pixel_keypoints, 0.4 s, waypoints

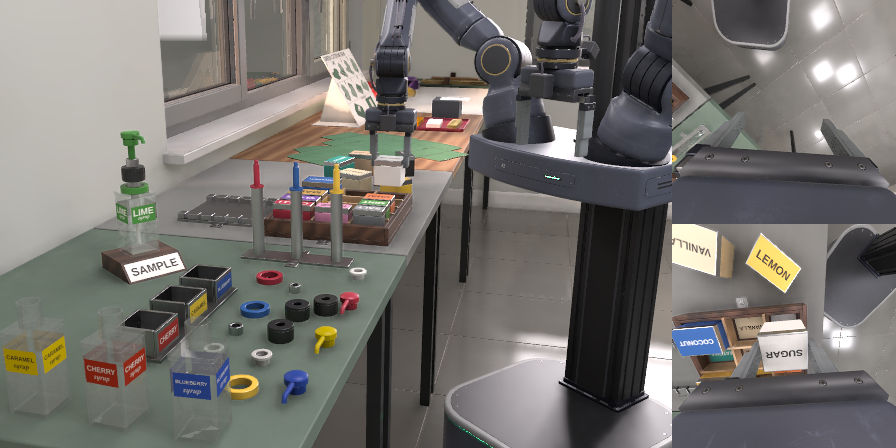R 125 -144 1739, 0 96 29, 96 8 -25, 63. L 350 -132 1234, 0 96 29, 57 24 -79, 110. Base. Camera 495, 0 -96 -29

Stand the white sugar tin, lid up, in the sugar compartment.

R554338503536414502568417503 L718267501745388501682369501 B500500500
